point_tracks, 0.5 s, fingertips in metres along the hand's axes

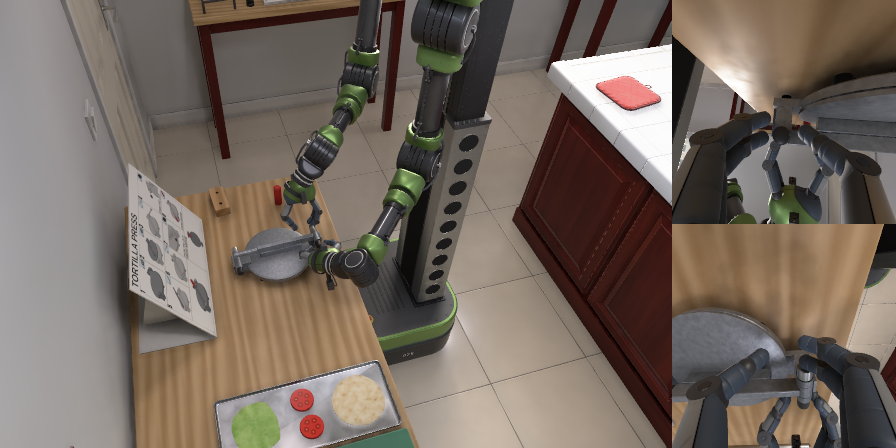R -96 -1 1609, 4 78 62, 94 -24 24, 30, tips 0 -24 145, 12 23 147, -12 23 147. L -48 67 1557, -17 -23 96, -98 14 -14, 29, tips 0 24 145, 12 -22 146, -12 -23 146. Base. Camera 2133, 2 -67 -74
0: (298.3, 188.9, 1.535)
1: (293.5, 224.9, 1.603)
2: (310.0, 220.7, 1.615)
3 thumb: (0.000, -0.024, 0.145)
4 index: (0.012, 0.023, 0.147)
5 middle: (-0.012, 0.023, 0.147)
10: (324.5, 259.3, 1.442)
11: (309.2, 248.2, 1.553)
12: (326.5, 245.7, 1.560)
13 thumb: (0.000, 0.024, 0.145)
14 index: (0.012, -0.022, 0.146)
15 middle: (-0.012, -0.023, 0.146)
base: (0.000, 0.000, 0.000)

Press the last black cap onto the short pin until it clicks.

0: (298.2, 189.0, 1.535)
1: (293.5, 225.1, 1.603)
2: (309.9, 220.9, 1.615)
3 thumb: (0.000, -0.025, 0.145)
4 index: (0.012, 0.023, 0.146)
5 middle: (-0.012, 0.022, 0.146)
10: (323.1, 250.1, 1.430)
11: (309.7, 248.9, 1.546)
12: (327.4, 247.0, 1.553)
14 index: (0.012, -0.023, 0.147)
